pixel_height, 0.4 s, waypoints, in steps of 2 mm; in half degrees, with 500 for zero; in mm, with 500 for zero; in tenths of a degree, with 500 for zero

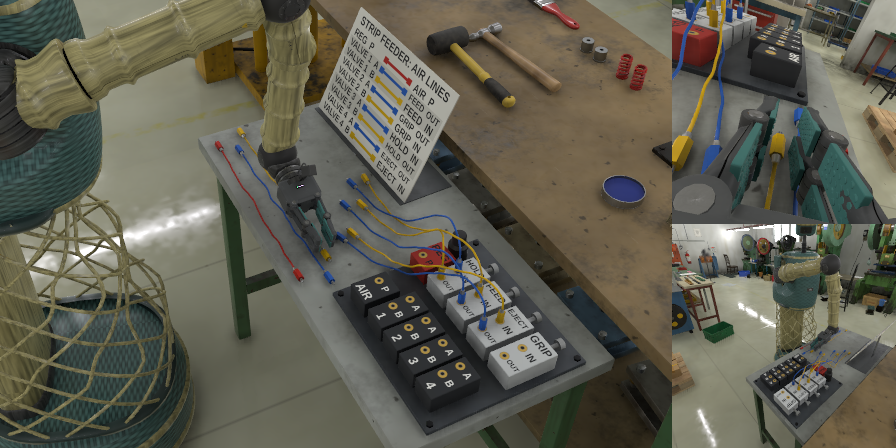R -24 1270 1304, 44 28 -85, -89 1 -46, 22. Base. Camera 2052, 0 69 73, 100 0 0

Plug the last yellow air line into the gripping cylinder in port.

R322242384500500500500 B500500500
